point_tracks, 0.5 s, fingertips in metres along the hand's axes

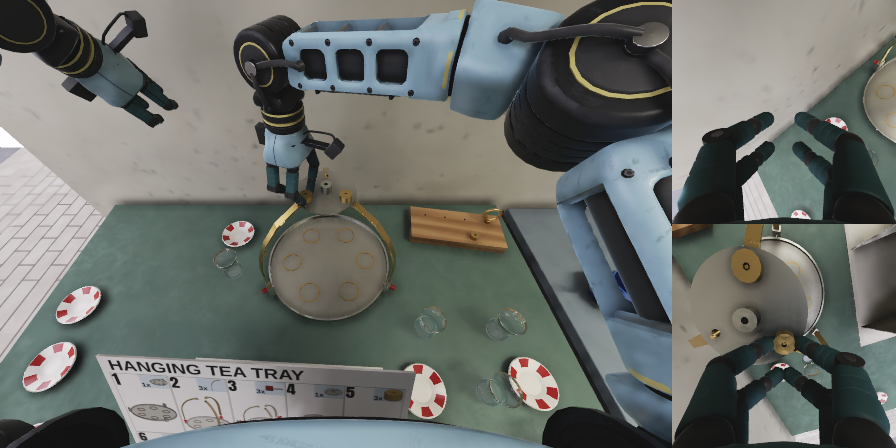R -73 -63 470, 1 62 78, -38 73 -57, 18, tips 19 -17 131, 19 17 131, -19 6 128, -19 -7 128. L -326 -219 452, 0 -4 100, 71 71 3, 21, tips 19 18 131, 19 -18 131, -19 -18 131, -19 18 131. Base. Head 0 52. Camera 633, 0 -61 -79
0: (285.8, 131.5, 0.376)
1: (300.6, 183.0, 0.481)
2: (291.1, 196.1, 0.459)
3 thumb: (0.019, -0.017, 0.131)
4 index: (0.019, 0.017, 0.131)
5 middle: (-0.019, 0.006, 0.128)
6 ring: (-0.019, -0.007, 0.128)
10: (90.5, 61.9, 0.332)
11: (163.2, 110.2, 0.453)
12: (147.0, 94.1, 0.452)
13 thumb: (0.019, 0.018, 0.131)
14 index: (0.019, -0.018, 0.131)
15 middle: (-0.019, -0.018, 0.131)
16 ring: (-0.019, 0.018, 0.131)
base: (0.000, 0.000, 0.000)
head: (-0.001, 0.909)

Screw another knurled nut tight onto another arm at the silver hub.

0: (286.3, 130.4, 0.377)
1: (300.0, 184.3, 0.478)
2: (292.6, 191.9, 0.465)
3 thumb: (0.019, -0.011, 0.129)
4 index: (0.019, 0.009, 0.128)
5 middle: (-0.019, 0.009, 0.129)
6 ring: (-0.019, -0.010, 0.129)
10: (90.3, 62.0, 0.333)
11: (163.1, 110.3, 0.453)
12: (146.9, 94.2, 0.452)
13 thumb: (0.019, 0.019, 0.131)
14 index: (0.019, -0.019, 0.131)
15 middle: (-0.019, -0.019, 0.131)
